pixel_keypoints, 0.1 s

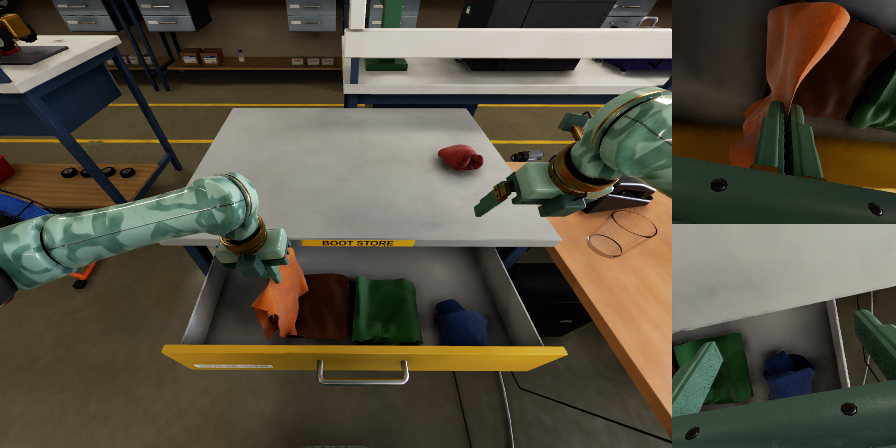R 324 -26 467, -1 34 94, 100 0 1, 110. L -125 106 512, 15 65 74, 99 -10 -11, 3. Base. Head 0 49. Camera 1259, 0 -66 -75

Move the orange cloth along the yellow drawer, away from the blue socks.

R732427500 L406530524435581521427583520 B500500500 E500500
